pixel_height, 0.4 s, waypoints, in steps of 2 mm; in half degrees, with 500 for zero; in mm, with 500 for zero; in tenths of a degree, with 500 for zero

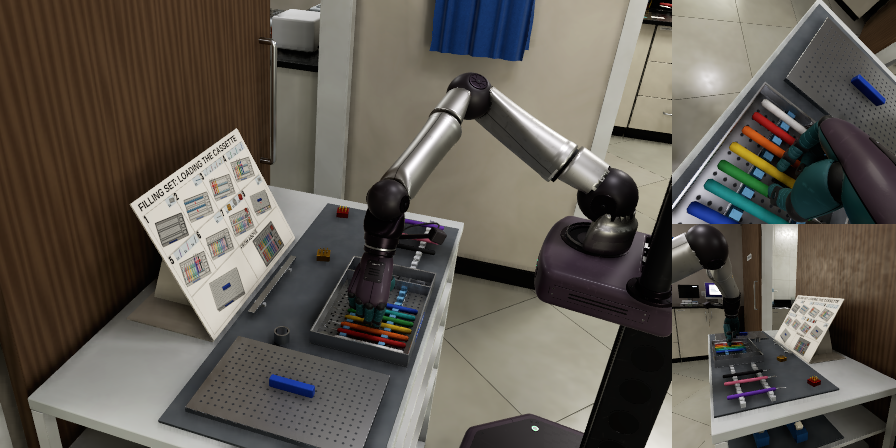R 121 748 990, 10 95 29, -29 31 -90, 6, tips 15 32 124, 15 63 126, 7 43 74, -10 40 66, -21 39 60. Base. Camera 1646, 2 48 88, 100 -5 0

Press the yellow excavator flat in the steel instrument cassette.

R378315450500500500500t500500500i500499499m500500500r500500499l500500500 B500500500
